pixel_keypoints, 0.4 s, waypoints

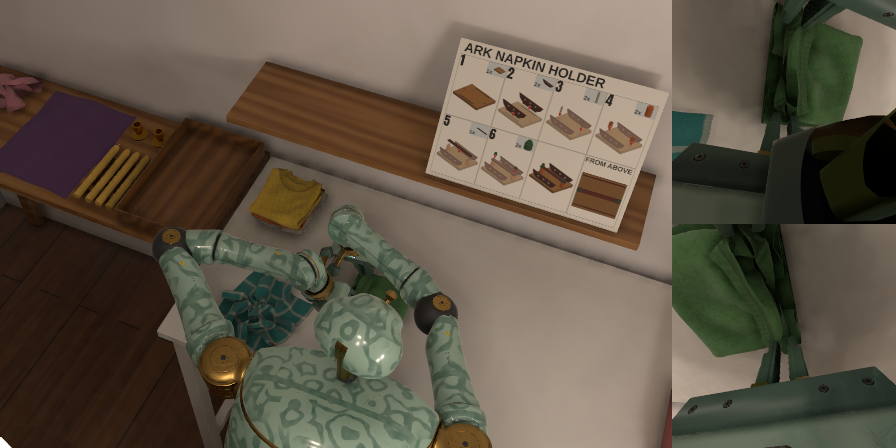R 73 114 1972, 24 54 81, -89 -20 40, 12. L 24 204 1900, 45 50 74, 81 11 -57, 11. Base. Camera 1648, 1 -62 -78

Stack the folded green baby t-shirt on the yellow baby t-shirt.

R515527499531567501514559502 L483589498510625499495619502 B500500500
